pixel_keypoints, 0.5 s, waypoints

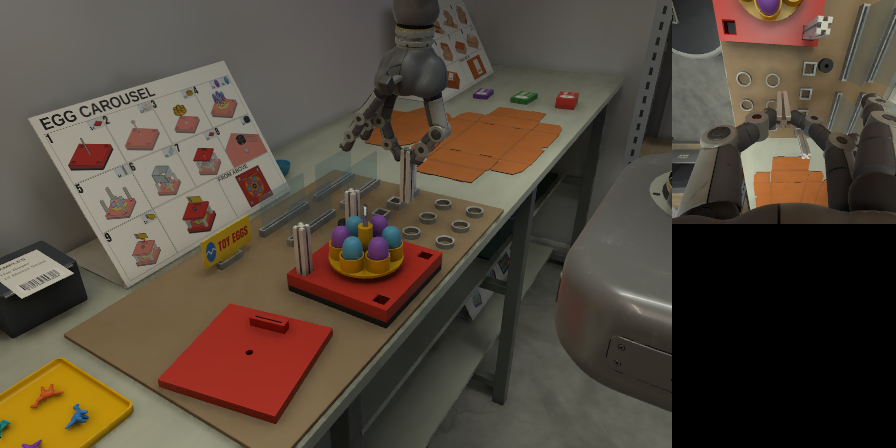R 121 -125 950, 1 86 51, -82 -29 49, 12, tips 0 -19 175, 30 104 172, 0 16 178, -30 104 172. Base. Camera 1314, -4 -88 -48

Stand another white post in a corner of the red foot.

R596317374594434385583429380t500513495i500494503m500478490r500491505 B500500500
